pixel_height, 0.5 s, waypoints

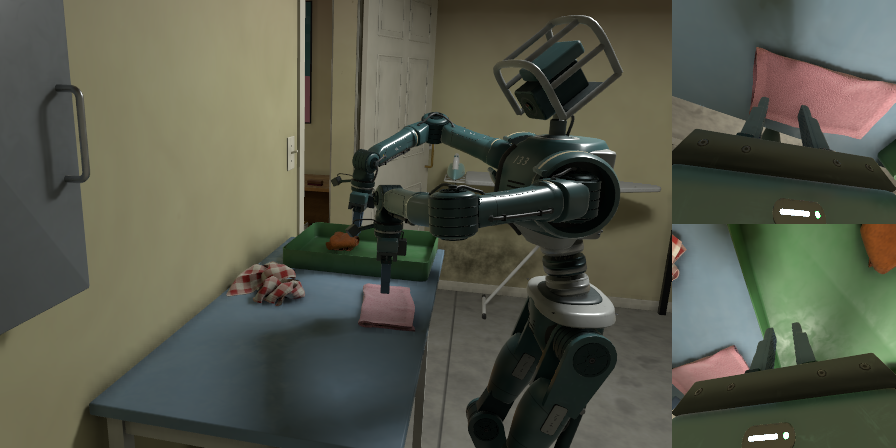R 68 437 1637, -10 99 2, 23 0 97, 24. L 126 475 1280, -1 100 -5, 9 5 99, 42. Base. Camera 561, 0 25 97, 100 -2 0

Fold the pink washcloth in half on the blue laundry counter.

R384214159497515491537 L384271069492500500500 B500500500
